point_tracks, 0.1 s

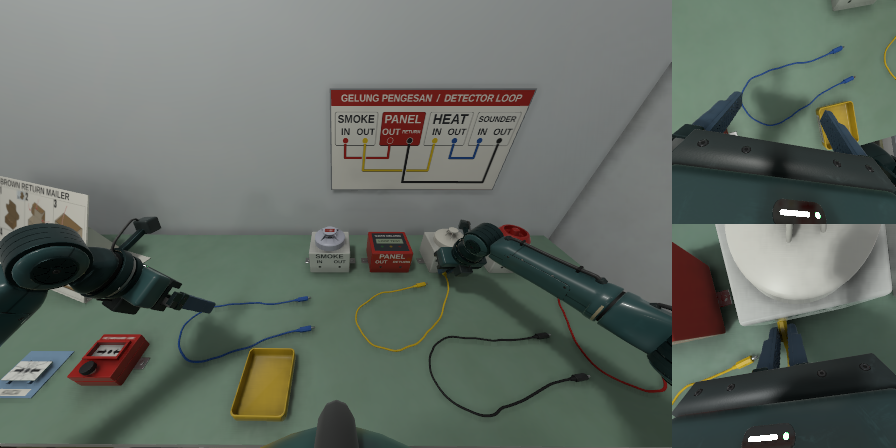R 329 139 680, 1 50 87, 100 0 -1, 12. L -294 139 437, 20 49 85, 90 25 -35, 110. Base. Head 0 35. Camera 540, 0 -82 -57
0: (462.7, 253.8, 0.576)
1: (438.3, 268.9, 0.680)
2: (448.8, 268.8, 0.679)
10: (123.2, 276.5, 0.335)
11: (208.0, 306.7, 0.415)
12: (163.5, 282.7, 0.460)
base: (0.000, 0.000, 0.000)
head: (0.001, 0.609)

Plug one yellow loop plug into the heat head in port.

0: (462.7, 253.8, 0.574)
1: (435.3, 268.9, 0.678)
2: (451.8, 268.9, 0.678)
10: (122.9, 276.6, 0.335)
11: (207.8, 306.8, 0.415)
12: (163.3, 282.8, 0.460)
head: (0.003, 0.609)
